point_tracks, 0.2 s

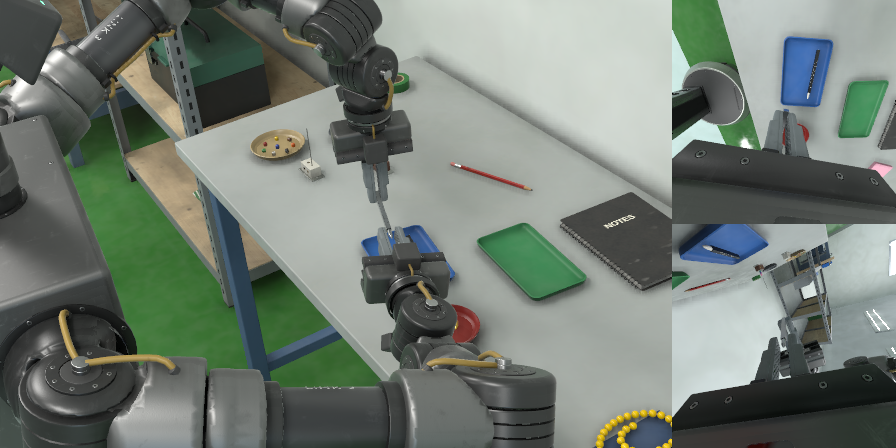R 78 19 1381, -15 -55 82, -99 6 -14, 13. L 62 -48 1460, 12 81 57, 98 -18 6, 6. Camera 977, -11 -81 -57
0: (407.7, 287.8, 1.282)
1: (401.5, 235.5, 1.383)
2: (378.5, 236.9, 1.378)
10: (368.6, 121.5, 1.391)
11: (384.7, 189.7, 1.461)
12: (367.9, 192.8, 1.460)

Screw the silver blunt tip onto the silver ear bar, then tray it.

0: (407.7, 288.0, 1.283)
1: (400.0, 230.3, 1.378)
2: (379.8, 241.7, 1.384)
10: (368.6, 121.5, 1.391)
11: (382.8, 190.1, 1.461)
12: (369.7, 192.5, 1.460)
